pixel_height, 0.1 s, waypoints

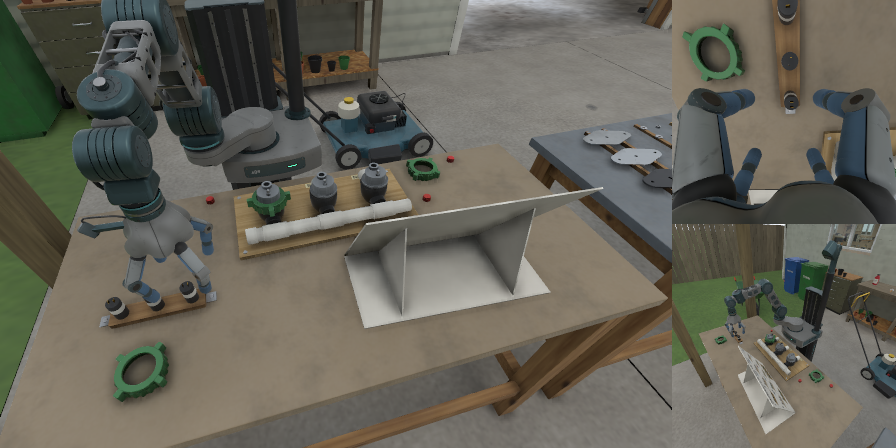R -296 519 385, 0 100 1, 55 -1 84, 106, tips 0 -62 157, 62 0 157, 0 62 157, -62 0 157. Base. Camera 647, -1 72 70, 100 1 0

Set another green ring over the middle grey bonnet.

R145322097499549500501t500500500i501500500m500501500r500500500 B500500500
